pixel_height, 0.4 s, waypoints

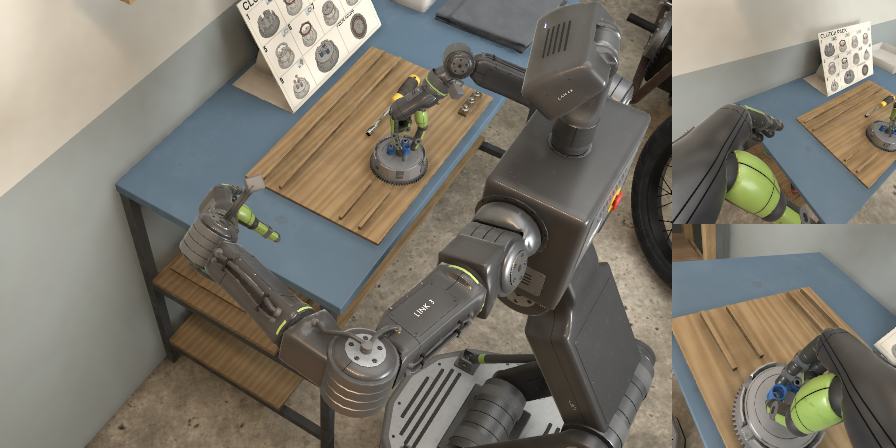R 172 1342 1312, 0 95 -31, -100 -1 -3, 7, tips 15 31 124, 16 59 126, 6 45 63, -10 43 56, -22 41 51. L -125 1076 888, 51 77 39, 61 1 -80, 96, tips 15 12 123, 21 -106 124, 4 -106 125, -13 -107 122, -28 -104 102. Base. Camera 1434, 1 78 63, 100 -1 0

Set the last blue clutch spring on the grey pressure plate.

R404146085500500500493t501509497i502491497m500500500r500500500l501499501 L253213358 B500500500
